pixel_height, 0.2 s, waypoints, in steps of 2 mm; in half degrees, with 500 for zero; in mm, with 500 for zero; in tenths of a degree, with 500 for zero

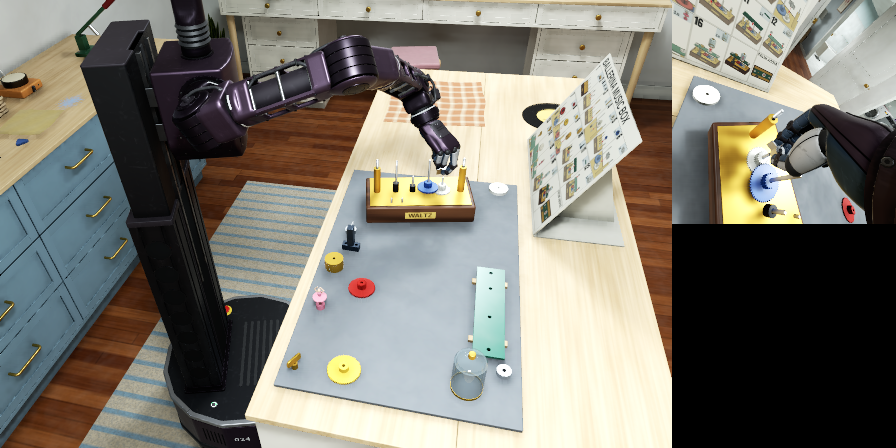R 215 704 1038, 0 100 0, 68 0 -73, 5, tips 12 28 104, 20 45 105, 5 45 105, -8 36 47, -18 35 43. Base. Camera 1704, -3 64 77, 100 5 0

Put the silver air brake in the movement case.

R443169498500500500495t502514495i498490496m500495498r500500500l501499501 B500500500
